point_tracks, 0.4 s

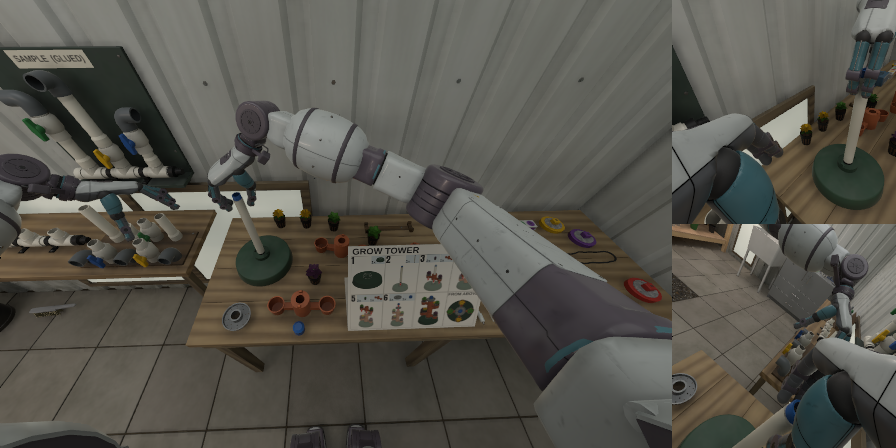R -285 -63 660, 0 65 76, -98 16 -14, 40, tips 21 28 153, 30 89 155, 6 88 154. L -560 -14 682, 38 75 55, -47 66 -58, 119, tips 22 14 152, 30 -130 154, 6 -130 154. Base. Camera 785, 0 -66 -75
0: (222.7, 167.4, 0.569)
1: (248.6, 200.1, 0.664)
2: (227.4, 203.1, 0.655)
3: (0.021, 0.028, 0.153)
4: (0.030, 0.089, 0.155)
5: (0.006, 0.088, 0.154)
10: (115.1, 185.3, 0.616)
11: (128.1, 234.2, 0.641)
12: (171.5, 204.3, 0.722)
13: (0.022, 0.014, 0.152)
14: (0.030, -0.130, 0.154)
15: (0.006, -0.130, 0.154)
base: (0.000, 0.000, 0.000)

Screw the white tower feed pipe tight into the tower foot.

0: (223.1, 167.1, 0.569)
1: (247.1, 196.2, 0.674)
2: (229.8, 207.1, 0.644)
3: (0.022, 0.028, 0.153)
5: (0.006, 0.087, 0.154)
10: (115.0, 185.2, 0.615)
11: (128.1, 234.1, 0.641)
12: (171.5, 204.2, 0.722)
